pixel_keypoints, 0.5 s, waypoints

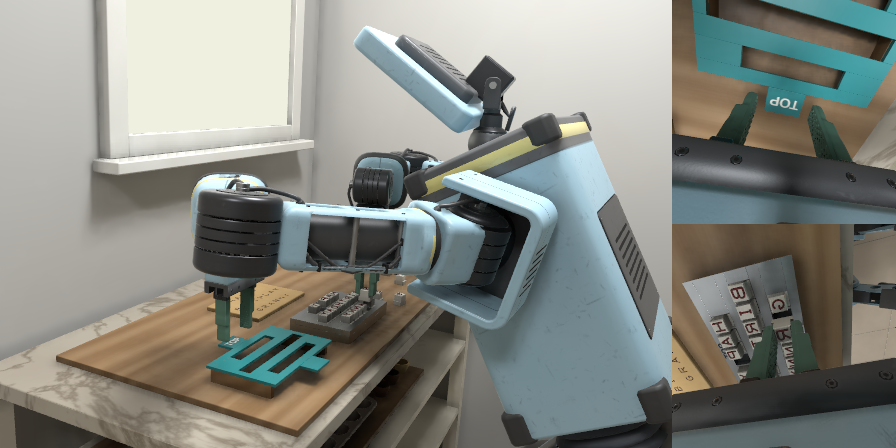R 61 129 1247, -5 97 22, 91 14 -40, 17. L -171 175 1053, -5 97 22, -42 18 -89, 57. Base. Camera 471, 5 -98 -21

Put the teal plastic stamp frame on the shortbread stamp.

R532523505520606504534611505 L399573504385685504410662504
